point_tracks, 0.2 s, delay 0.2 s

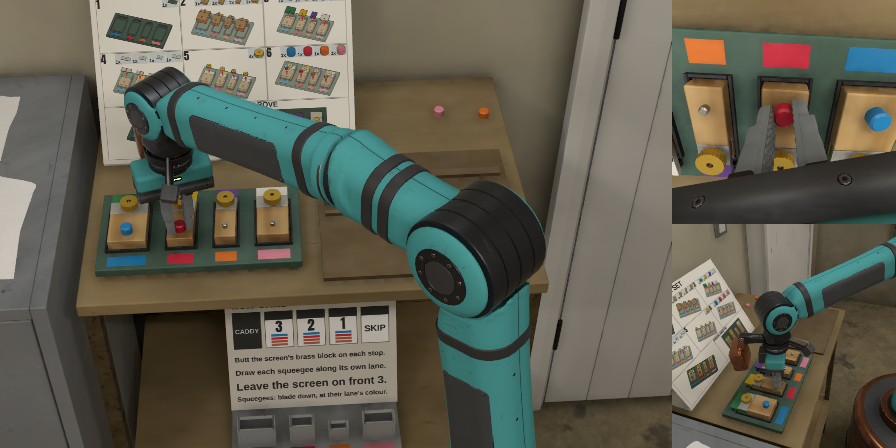R -237 -2 1690, 1 73 69, -94 24 -24, 17. Camera 1211, -1 -73 -69
0: (169.6, 160.9, 1.608)
1: (190.1, 218.8, 1.695)
2: (166.4, 224.5, 1.686)

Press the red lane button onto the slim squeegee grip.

0: (169.3, 159.1, 1.605)
1: (184.5, 218.3, 1.691)
2: (171.6, 221.4, 1.686)
